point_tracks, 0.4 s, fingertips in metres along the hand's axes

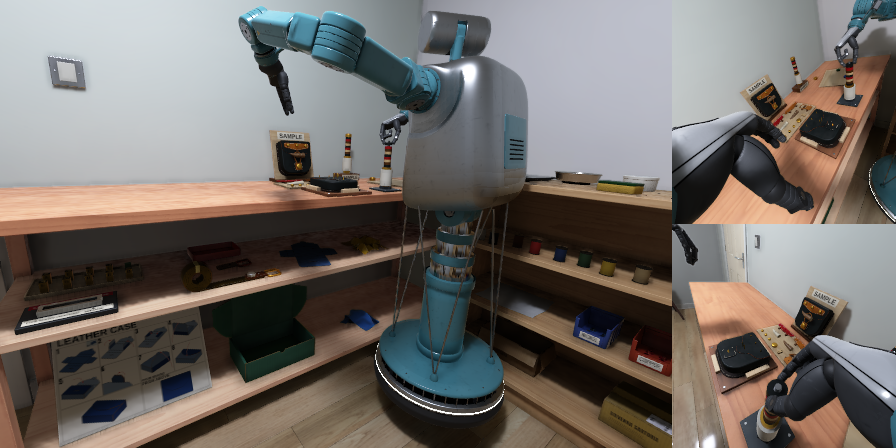R 224 -353 1309, -15 96 -25, -94 -6 33, 15, tips 15 24 124, 15 63 125, 6 44 63. L -140 -347 919, 29 91 28, 13 25 -96, 81, tips 15 1 124, 21 -95 126, 5 -95 125. Base. Camera 996, 5 -97 -24
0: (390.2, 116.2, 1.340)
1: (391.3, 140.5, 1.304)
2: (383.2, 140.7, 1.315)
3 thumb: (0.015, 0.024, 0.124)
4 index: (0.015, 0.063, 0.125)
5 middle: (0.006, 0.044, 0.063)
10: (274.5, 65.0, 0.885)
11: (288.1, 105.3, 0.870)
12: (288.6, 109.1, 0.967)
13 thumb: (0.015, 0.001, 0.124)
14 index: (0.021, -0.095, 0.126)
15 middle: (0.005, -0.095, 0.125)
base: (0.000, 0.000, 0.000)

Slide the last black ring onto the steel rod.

0: (391.9, 117.0, 1.338)
1: (389.9, 141.4, 1.307)
2: (385.2, 141.3, 1.313)
3 thumb: (0.016, 0.039, 0.121)
4 index: (0.017, 0.049, 0.121)
10: (274.4, 65.0, 0.885)
11: (288.1, 105.3, 0.870)
12: (288.5, 109.1, 0.967)
14 index: (0.021, -0.096, 0.125)
